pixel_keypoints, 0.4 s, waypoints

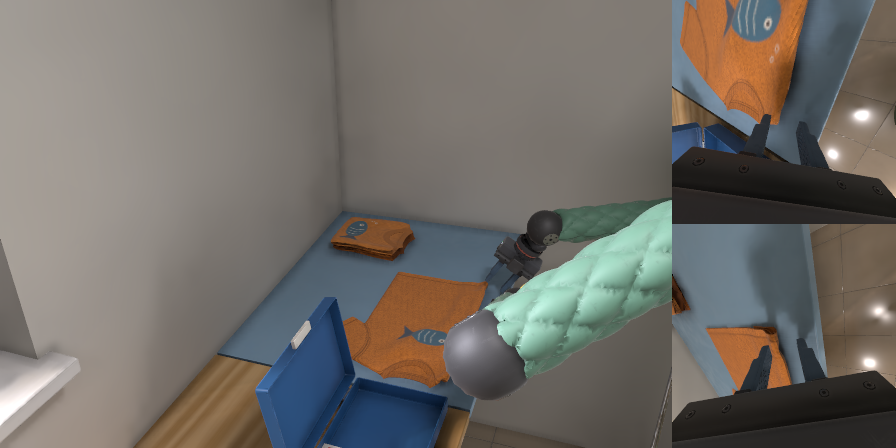R 424 153 1805, -43 69 58, 81 58 -8, 36. L 275 315 1501, -44 69 58, 81 59 -8, 36. Base. Camera 1008, -5 -89 -45

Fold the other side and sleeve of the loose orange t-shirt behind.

R682516491648557492669575490 L650636489636702488610679490 B500500500
